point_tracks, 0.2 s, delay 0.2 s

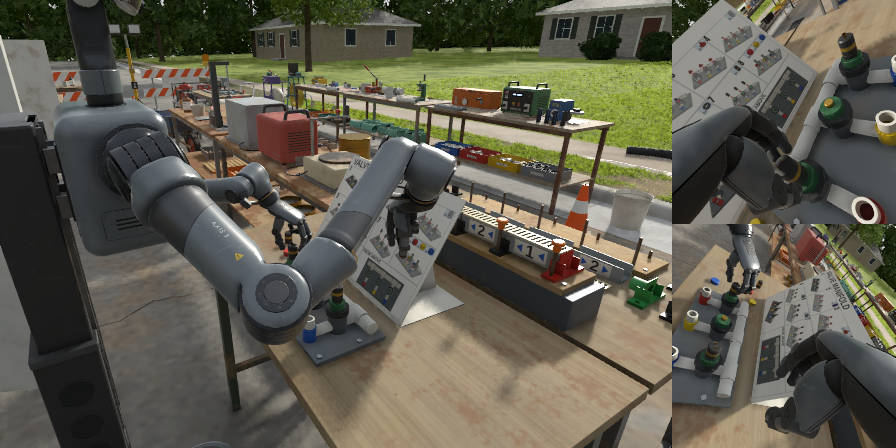R 135 46 886, 0 92 39, -12 -39 91, 37, tips 16 20 123, 26 74 124, 6 74 125, -13 40 66. L -128 63 1197, 1 92 39, -100 -3 9, 37, tips 17 -20 123, 26 -74 125, 6 -74 125, -13 -40 67. Base. Camera 665, 0 -92 -39
0: (401.9, 190.9, 0.839)
1: (402.0, 250.5, 0.860)
2: (394.9, 238.8, 0.912)
3: (0.016, 0.020, 0.123)
4: (0.026, 0.074, 0.124)
5: (0.006, 0.074, 0.125)
6: (-0.013, 0.040, 0.066)
10: (288.6, 205.7, 1.151)
11: (280.8, 244.5, 1.200)
12: (300.5, 245.2, 1.195)
13: (0.017, -0.020, 0.123)
14: (0.026, -0.074, 0.125)
15: (0.006, -0.074, 0.125)
16: (-0.013, -0.040, 0.067)
base: (0.000, 0.000, 0.000)

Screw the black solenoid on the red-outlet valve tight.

0: (402.2, 191.1, 0.839)
1: (402.2, 250.8, 0.859)
2: (395.1, 239.0, 0.912)
4: (0.026, 0.074, 0.125)
6: (-0.013, 0.041, 0.066)
10: (290.4, 206.1, 1.149)
11: (284.3, 248.3, 1.178)
12: (299.7, 242.0, 1.216)
14: (0.026, -0.074, 0.124)
15: (0.006, -0.073, 0.125)
